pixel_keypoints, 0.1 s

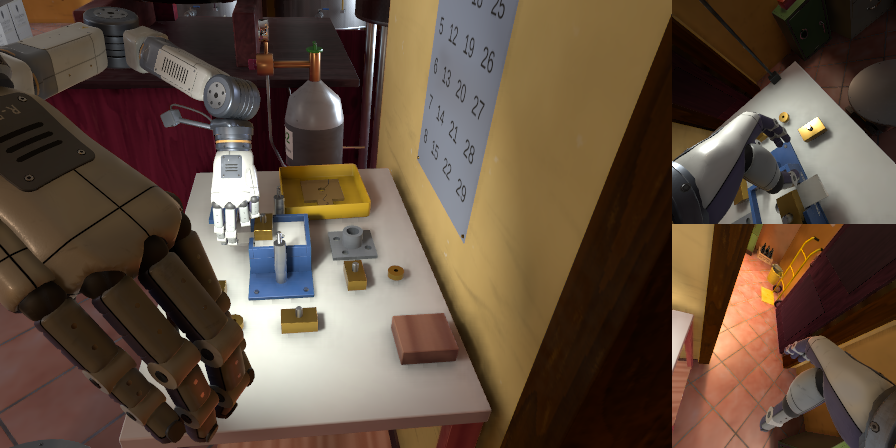R -107 63 257, -3 83 56, 92 23 -30, 96, tips 15 -12 123, 21 106 124, 4 106 125, -13 107 122, -28 104 102. L -188 5 841, -5 74 67, -9 -67 73, 44, tips 15 -17 124, 24 -75 126, 7 -76 126, -10 -40 66, -21 -39 60. Base. Camera 598, 3 -83 -56

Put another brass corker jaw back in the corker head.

R243367500 L368460475379522476376557480t500498500i500500499m500500499r500499500l500500500 B500500500
